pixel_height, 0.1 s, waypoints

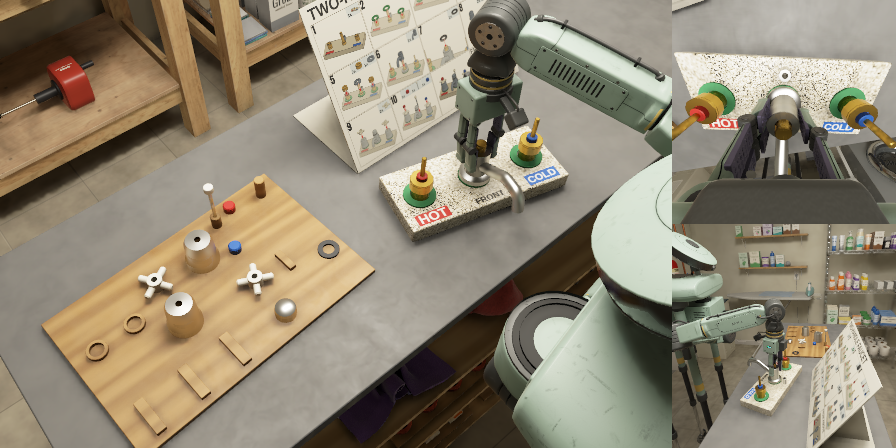R 224 852 782, 3 100 -6, 90 0 44, 36. Base. Camera 943, -1 80 60, 100 1 0

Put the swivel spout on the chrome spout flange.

R478152090499500500516 B500500500
